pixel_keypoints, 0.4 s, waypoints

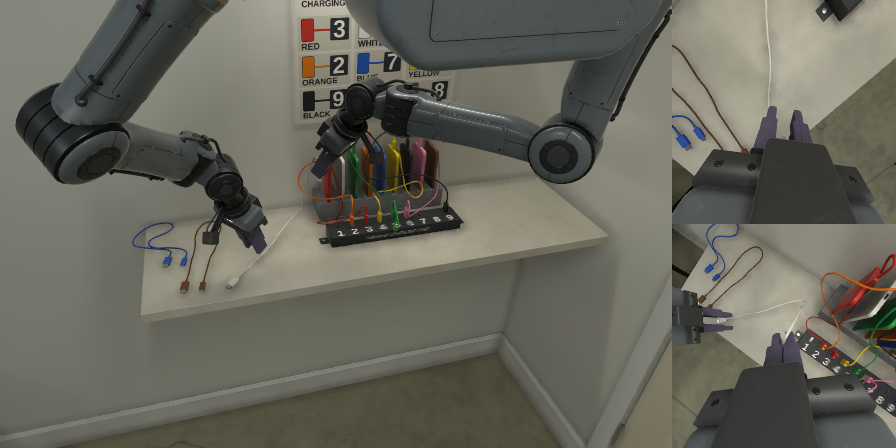R -34 -119 1109, -45 57 69, 50 -48 72, 6. L -175 41 1100, 18 61 77, 80 37 -48, 22. Base. Camera 1514, 1 -83 -56

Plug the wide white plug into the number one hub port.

R509360500481420502485414498 L397475519413550498397537502 B500500500
